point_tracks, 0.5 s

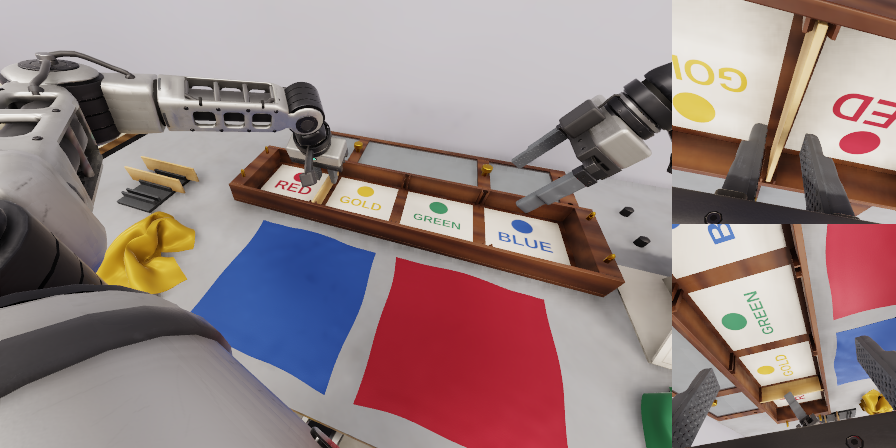R 295 -69 412, -46 47 75, -38 67 -64, 110. L -23 -112 616, 14 34 93, -94 -24 24, 28. Base. Head 35 46. Camera 424, 0 -69 -72
0: (622.8, 120.1, 0.322)
1: (521.0, 157.5, 0.454)
2: (528.1, 204.6, 0.371)
10: (314.1, 142.8, 0.505)
11: (315.7, 172.9, 0.622)
12: (334.9, 177.1, 0.610)
base: (0.000, 0.000, 0.000)
head: (0.609, 0.804)

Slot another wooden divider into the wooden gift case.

0: (622.7, 120.2, 0.322)
1: (520.9, 157.5, 0.454)
2: (528.0, 204.6, 0.371)
10: (300.9, 120.0, 0.474)
11: (303.7, 156.4, 0.590)
12: (324.2, 159.8, 0.581)
head: (0.608, 0.804)
